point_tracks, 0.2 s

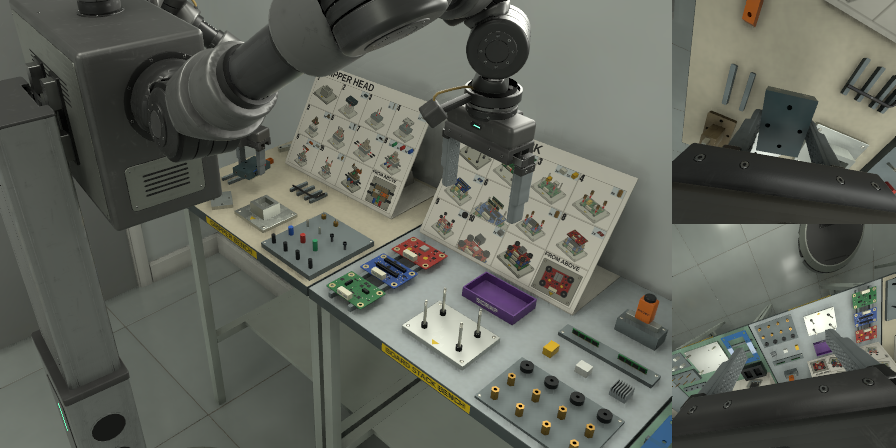R 195 -40 904, 1 84 54, -58 -44 69, 110. L -225 -154 1796, 2 84 55, 80 32 -51, 58. Base. Camera 1774, -1 -84 -54
0: (489.9, 109.9, 0.839)
1: (517.0, 213.5, 0.859)
2: (446.6, 174.3, 0.949)
10: (246.8, 124.3, 1.730)
11: (261.6, 169.6, 1.776)
12: (240.2, 161.5, 1.815)
base: (0.000, 0.000, 0.000)

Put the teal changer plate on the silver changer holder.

0: (490.6, 110.4, 0.838)
1: (517.7, 214.0, 0.859)
2: (447.1, 174.7, 0.948)
10: (249.2, 127.0, 1.700)
11: (258.7, 174.1, 1.741)
12: (247.9, 163.6, 1.790)
base: (0.000, 0.000, 0.001)
